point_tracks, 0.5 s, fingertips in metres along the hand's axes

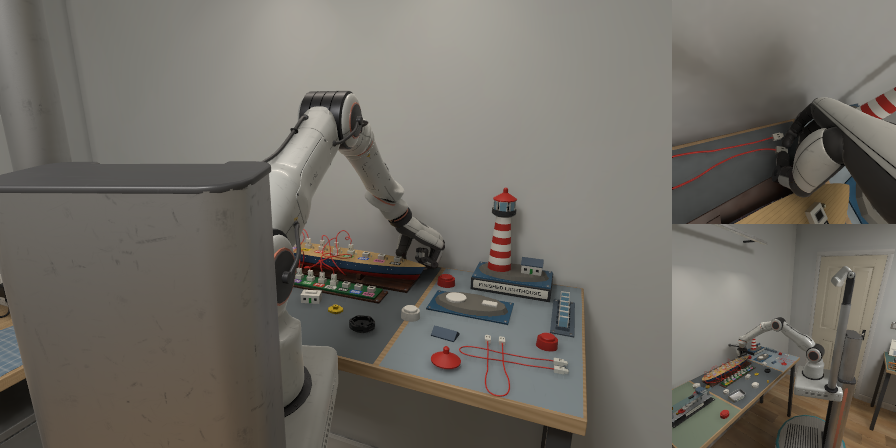R 235 141 1369, -5 93 37, 96 -6 27, 1, tips 25 51 154, 26 83 156, 9 63 93, -14 60 83, -31 58 75. Base. Camera 534, -2 -96 -29
0: (420.3, 233.7, 1.324)
1: (412.3, 271.7, 1.366)
2: (418.7, 271.1, 1.372)
3 thumb: (0.025, 0.051, 0.154)
4 index: (0.026, 0.083, 0.156)
5 middle: (0.009, 0.063, 0.093)
6 ring: (-0.014, 0.060, 0.083)
7 little: (-0.031, 0.058, 0.075)
base: (0.000, 0.000, 0.000)

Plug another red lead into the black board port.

0: (419.9, 233.8, 1.328)
1: (411.6, 271.7, 1.369)
2: (418.6, 271.0, 1.376)
3 thumb: (0.025, 0.049, 0.154)
4 index: (0.026, 0.084, 0.156)
5 middle: (0.009, 0.062, 0.093)
6 ring: (-0.014, 0.059, 0.083)
7 little: (-0.030, 0.058, 0.075)
